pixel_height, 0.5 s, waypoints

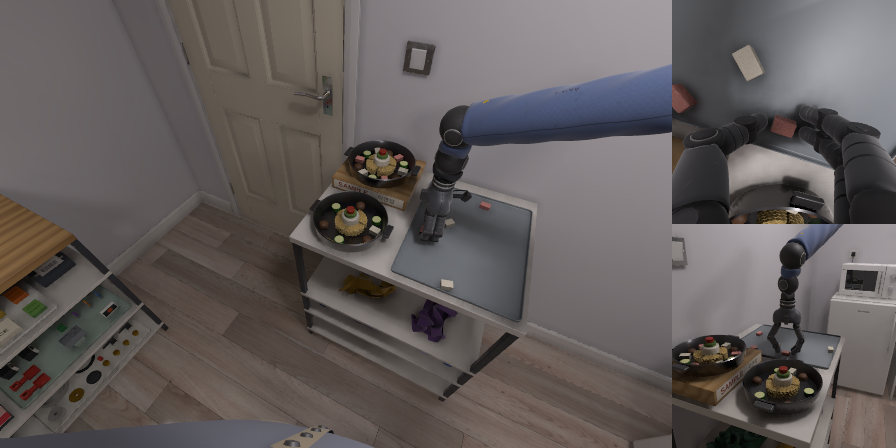R 286 710 616, 1 100 0, -17 1 -99, 42, tips 0 -34 177, 15 29 178, -15 32 178. Camera 738, 0 75 67, 100 0 0

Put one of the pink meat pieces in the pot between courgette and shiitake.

R428222051500497500501t500500500i500501500m500500500
